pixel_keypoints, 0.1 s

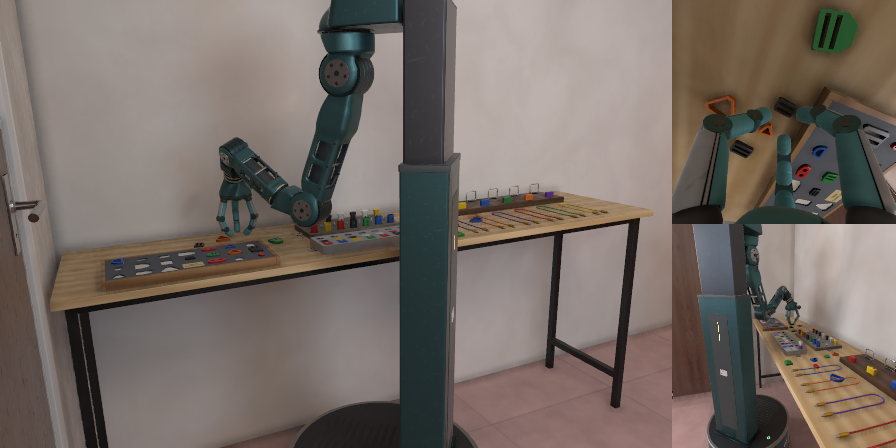R -285 17 1565, 3 97 23, 25 22 -94, 35, tips 0 -26 152, 22 13 153, -22 13 153. Base. Camera 426, -3 -97 -24

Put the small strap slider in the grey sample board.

R401449502403506505404513500t500500500i500499500m500500500 B500500500
